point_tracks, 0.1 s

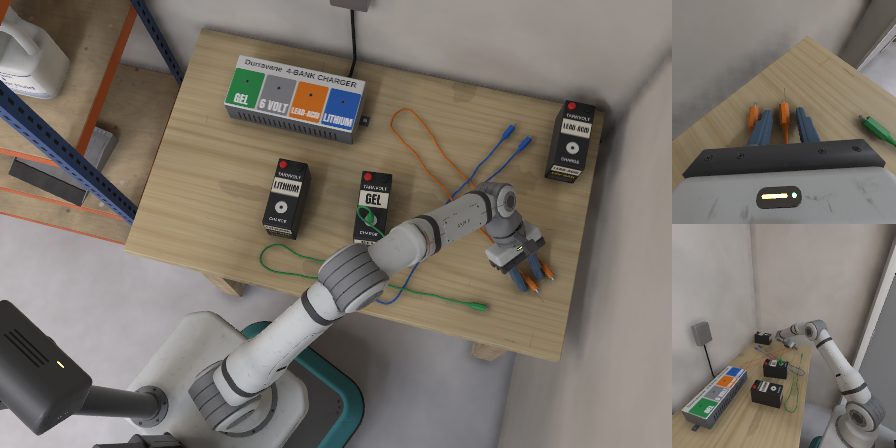R 412 119 1528, 45 74 50, -81 58 -13, 34. Base. Camera 1538, -6 -28 -96
0: (510.3, 237.5, 1.468)
1: (538.6, 271.2, 1.532)
2: (518.8, 286.2, 1.525)
base: (0.000, 0.000, 0.000)

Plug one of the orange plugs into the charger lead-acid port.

0: (510.1, 237.9, 1.468)
1: (532.1, 276.3, 1.530)
2: (524.8, 281.9, 1.527)
